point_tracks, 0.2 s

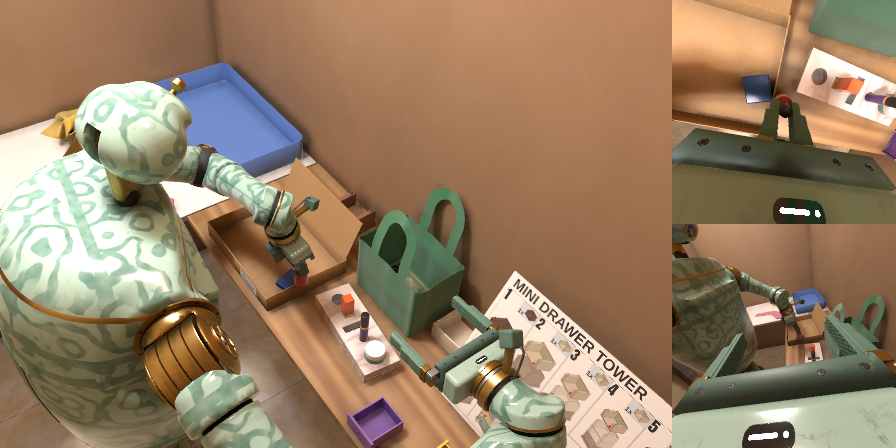R 139 148 996, -57 -53 63, 82 -39 42, 110. L -76 92 1428, 20 58 79, 56 59 -58, 14. Base. Camera 1180, 2 -72 -70
0: (485.2, 376.1, 0.921)
1: (394.0, 341.9, 0.969)
2: (460.6, 302.8, 1.023)
10: (284.5, 234.0, 1.334)
11: (303.7, 270.9, 1.418)
12: (295.1, 260.9, 1.438)
base: (0.000, 0.000, 0.000)

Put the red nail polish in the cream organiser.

0: (485.4, 376.2, 0.920)
1: (394.1, 341.9, 0.968)
2: (460.7, 302.8, 1.023)
10: (303.2, 236.7, 1.333)
11: (321.7, 274.9, 1.414)
12: (316.5, 265.8, 1.433)
